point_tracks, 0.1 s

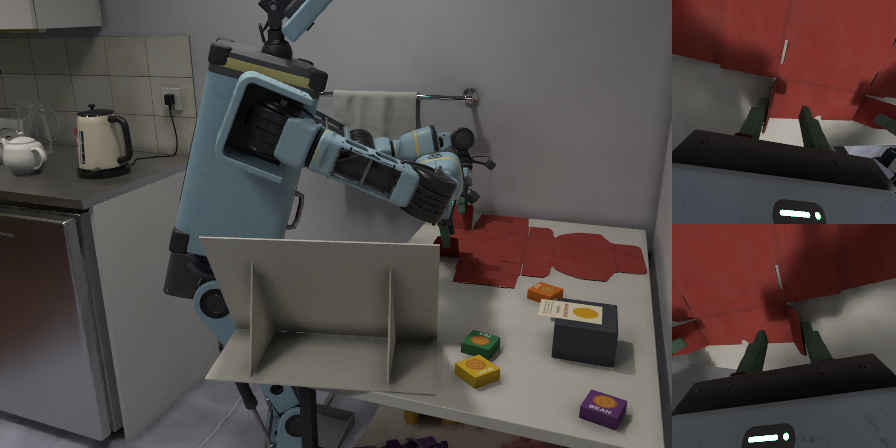R 298 34 1675, 22 82 52, -30 57 -77, 48. L 379 -42 1888, 2 100 -1, -32 -1 -95, 45. Base. Camera 641, -3 -95 -32
0: (441.2, 197.4, 1.612)
1: (449.5, 228.3, 1.701)
2: (445.2, 243.3, 1.649)
10: (461.1, 168.8, 1.889)
11: (460.5, 208.6, 1.857)
12: (463.3, 209.2, 1.918)
base: (0.000, 0.000, 0.000)

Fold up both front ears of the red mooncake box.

0: (440.3, 196.6, 1.625)
1: (450.7, 223.7, 1.717)
2: (447.4, 238.0, 1.679)
10: (459.2, 170.8, 1.882)
11: (459.5, 209.2, 1.838)
12: (461.8, 212.0, 1.890)
